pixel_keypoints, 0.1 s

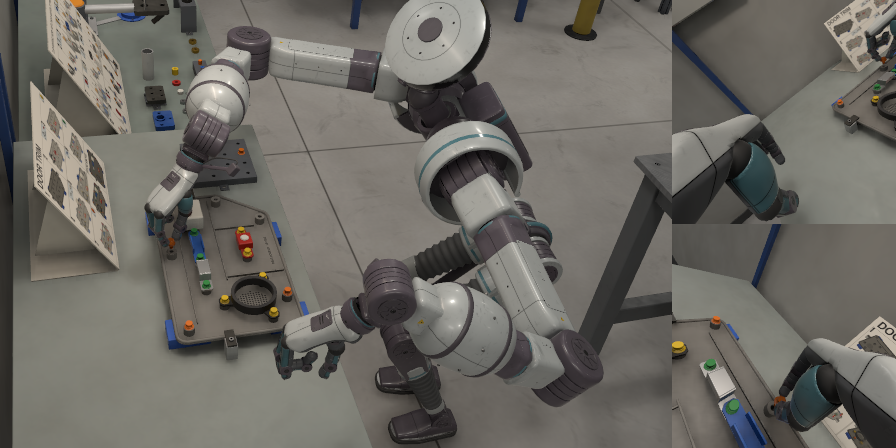R -374 28 1867, -10 76 64, -73 38 -57, 1, tips 21 43 153, 24 74 155, 9 55 79. L -55 263 1485, -11 76 65, 99 1 16, 29, tips 22 -24 153, 22 -93 155, 9 -54 92. Base. Camera 1348, 10 -76 -64

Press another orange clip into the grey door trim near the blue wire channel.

R334458504338517502333522504t501507498i501493498m500500500 L475649500t500500500i500500499m500500500 B500500500
